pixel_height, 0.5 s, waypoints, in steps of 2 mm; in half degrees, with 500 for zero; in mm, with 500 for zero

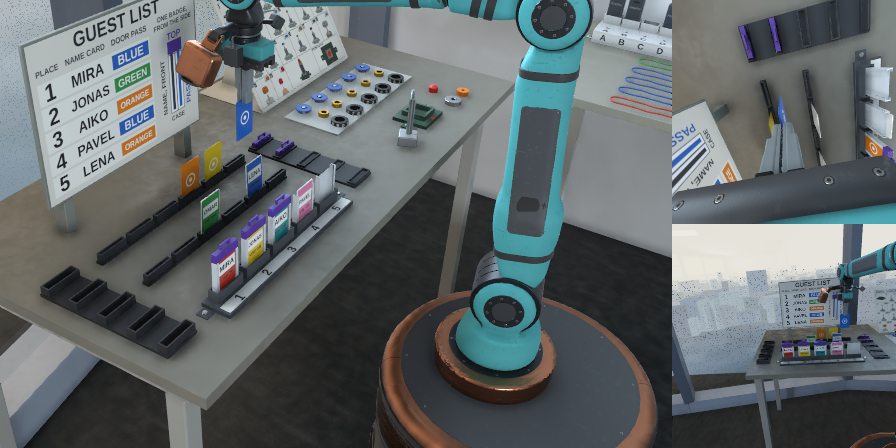R -141 696 1437, 0 100 0, 87 0 -50, 1. Camera 1666, 3 57 82, 100 -6 0

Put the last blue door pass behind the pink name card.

R303139486500500500499
